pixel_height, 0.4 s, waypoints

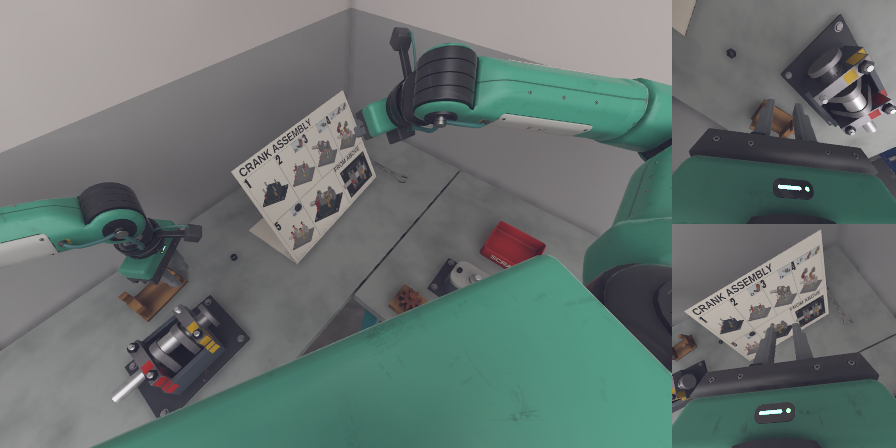R 61 327 469, -36 71 60, 86 0 51, 25. L -334 532 254, -1 100 0, -9 0 -100, 28. Base. Head -22 54. Camera 683, 0 81 59, 100 0 0

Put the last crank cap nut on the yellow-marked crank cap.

R366127356500500500500 L200254132500407499500 B500500500 E500500
